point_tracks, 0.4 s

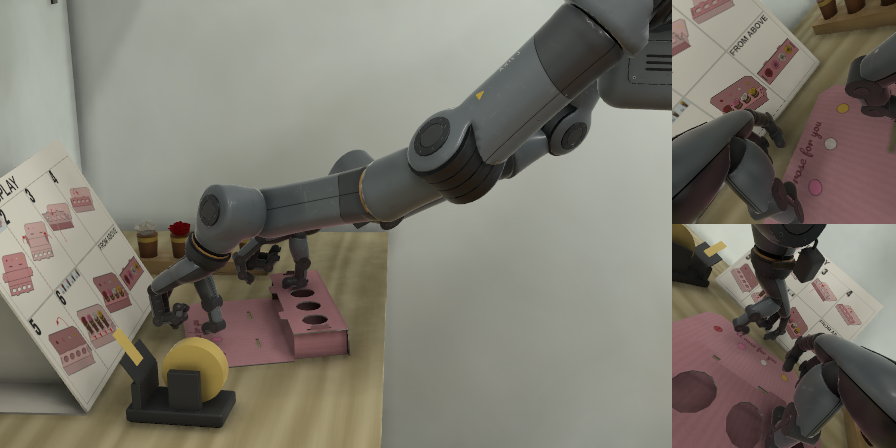R -108 95 1592, -25 94 25, -95 -19 -25, 28, tips 17 16 107, 27 77 109, 6 44 75, -13 41 66. L -217 160 1505, 9 96 27, 91 4 -42, 28, tips 18 -16 108, 27 -77 109, 6 -44 75, -13 -40 67. Base. Camera 618, -1 -95 -30
0: (283.7, 211.7, 1.562)
1: (280.3, 286.5, 1.598)
2: (250.5, 281.3, 1.586)
3: (0.017, 0.016, 0.107)
4: (0.027, 0.077, 0.109)
5: (0.006, 0.044, 0.075)
6: (-0.013, 0.041, 0.066)
10: (177.7, 254.0, 1.472)
11: (202.0, 332.7, 1.495)
12: (174.3, 330.1, 1.515)
13: (0.018, -0.016, 0.108)
14: (0.027, -0.077, 0.109)
15: (0.006, -0.044, 0.075)
16: (-0.013, -0.040, 0.067)
base: (0.000, 0.000, 0.000)

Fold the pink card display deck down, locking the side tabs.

0: (308.0, 204.8, 1.552)
1: (298.4, 280.4, 1.586)
2: (268.4, 272.6, 1.573)
3: (0.019, 0.014, 0.108)
6: (-0.013, 0.041, 0.067)
10: (176.7, 255.3, 1.472)
11: (201.1, 334.0, 1.495)
12: (173.4, 331.4, 1.515)
14: (0.027, -0.076, 0.109)
base: (0.000, 0.000, 0.001)
